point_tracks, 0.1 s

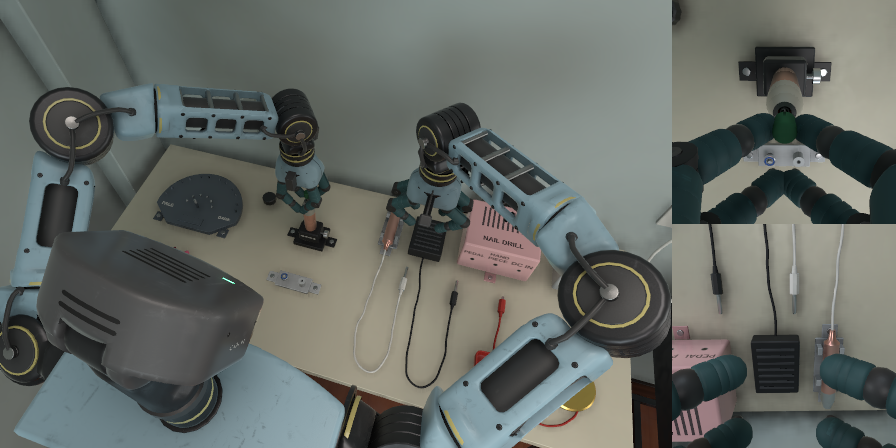R 160 -4 832, 2 56 83, -95 -24 19, 33, tips 19 -25 109, 19 24 109, -19 24 109, -19 -24 109. L -64 -46 919, 2 56 83, 95 24 -18, 7, tips 18 12 130, 19 -11 130, -19 -5 130, -19 5 130. Base. Camera 901, -2 -56 -83
0: (435.5, 177.5, 0.732)
1: (439.4, 224.1, 0.827)
2: (410.4, 217.0, 0.837)
3: (0.019, -0.025, 0.109)
4: (0.019, 0.024, 0.109)
5: (-0.019, 0.024, 0.109)
6: (-0.019, -0.024, 0.109)
10: (297.5, 159.0, 0.820)
11: (308.9, 201.3, 0.917)
12: (296.3, 198.1, 0.922)
13: (0.018, 0.012, 0.130)
14: (0.019, -0.011, 0.130)
15: (-0.019, -0.005, 0.130)
16: (-0.019, 0.005, 0.130)
base: (0.000, 0.000, 0.000)

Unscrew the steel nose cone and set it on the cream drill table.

0: (435.6, 177.7, 0.732)
1: (439.6, 224.2, 0.827)
2: (410.4, 217.1, 0.836)
4: (0.019, 0.025, 0.109)
5: (-0.019, 0.025, 0.109)
6: (-0.019, -0.025, 0.109)
10: (297.4, 157.7, 0.817)
11: (307.4, 199.8, 0.915)
12: (297.9, 197.4, 0.918)
13: (0.018, -0.005, 0.122)
14: (0.019, 0.015, 0.115)
15: (-0.019, 0.019, 0.114)
16: (-0.019, -0.019, 0.114)
